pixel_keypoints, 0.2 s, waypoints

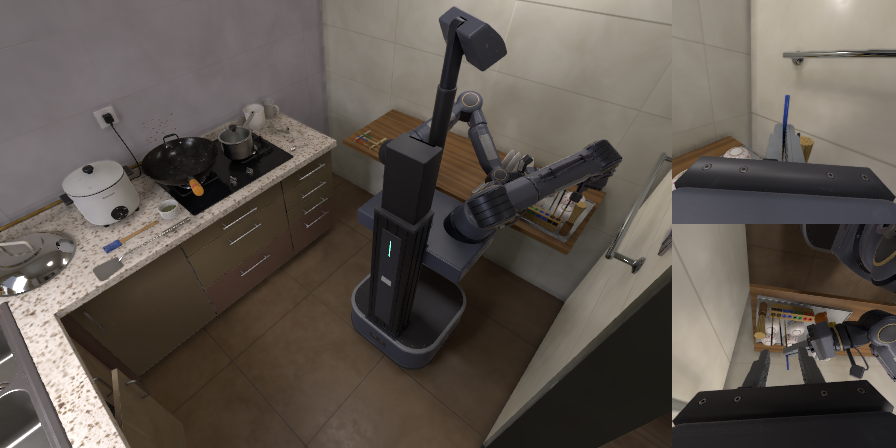R 734 -115 1100, 30 24 92, -87 -33 37, 40. L 803 -145 1256, 99 8 -13, -15 72 -68, 4. Base. Camera 1782, -3 -70 -72

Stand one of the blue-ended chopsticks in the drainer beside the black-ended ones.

R747421501744448500723439500 L686442512722447516721443510 B500500500
